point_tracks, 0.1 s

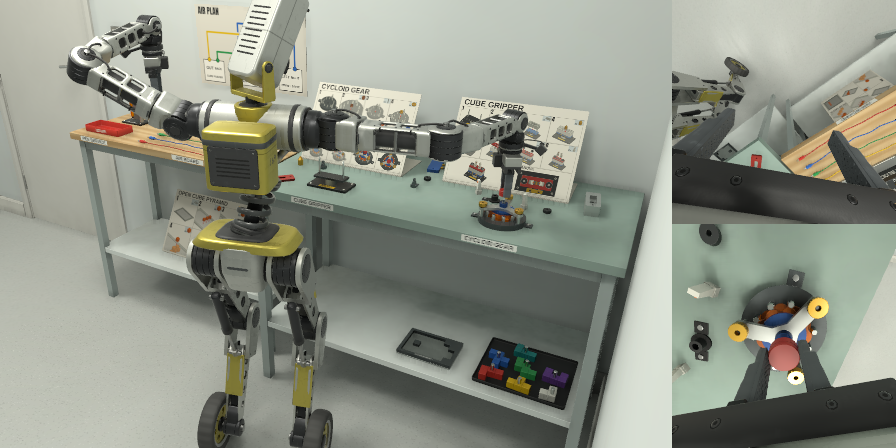R 497 -98 1776, 1 90 43, -5 43 -90, 33. L -577 -424 1960, 0 90 43, -18 -42 89, 110. Base. Camera 778, 0 -90 -43
0: (509.3, 150.6, 1.725)
1: (502.7, 186.2, 1.800)
2: (506.3, 193.1, 1.753)
10: (151.7, 53.9, 1.908)
11: (158.1, 87.2, 2.017)
12: (155.0, 96.6, 1.902)
base: (0.000, 0.000, 0.000)

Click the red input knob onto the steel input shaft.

0: (508.8, 155.1, 1.731)
1: (502.5, 191.1, 1.802)
2: (505.4, 196.7, 1.764)
10: (151.7, 53.8, 1.908)
11: (158.1, 87.2, 2.017)
12: (155.1, 96.6, 1.902)
